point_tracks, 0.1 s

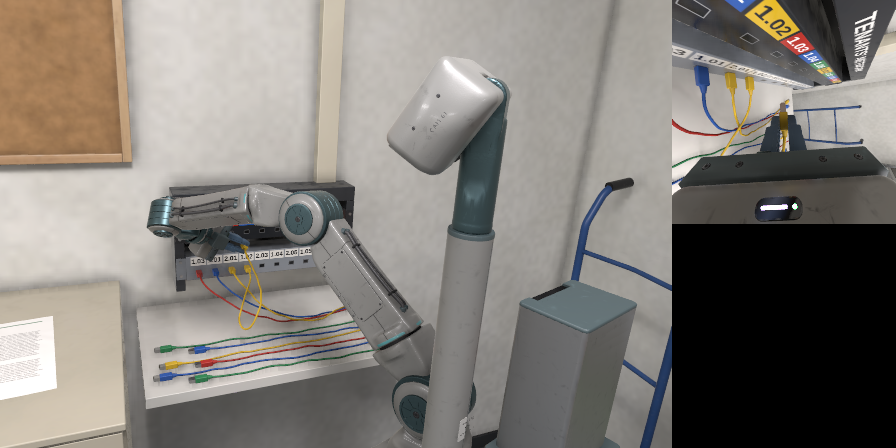R -232 53 1285, 59 30 75, 52 -85 -6, 11. Base. Camera 660, 5 -95 -30
0: (202.7, 230.5, 1.195)
1: (237.6, 250.1, 1.286)
2: (243.9, 239.4, 1.284)
base: (0.000, 0.000, 0.000)

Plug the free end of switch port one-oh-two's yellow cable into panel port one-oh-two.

0: (184.9, 239.0, 1.189)
1: (227.1, 244.8, 1.280)
2: (229.2, 237.1, 1.276)
